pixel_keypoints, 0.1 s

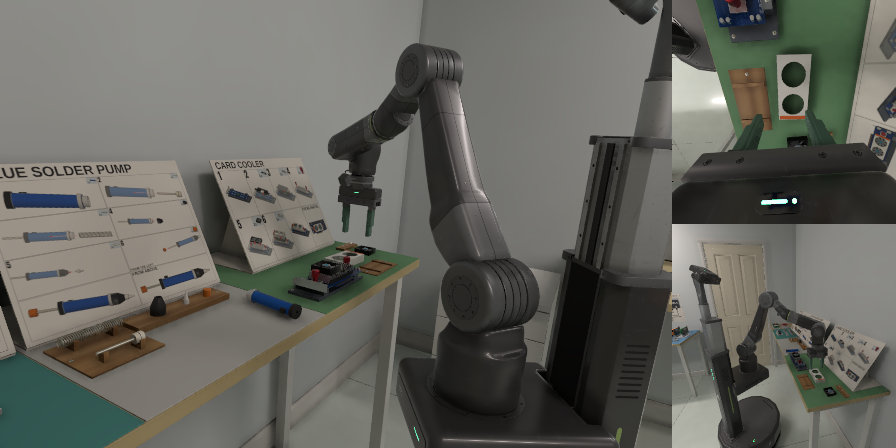R 58 17 1273, -8 98 19, -88 -16 46, 60. Base. Camera 360, 8 -98 -20

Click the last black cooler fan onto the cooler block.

R528442536537507537512500535 B500500500
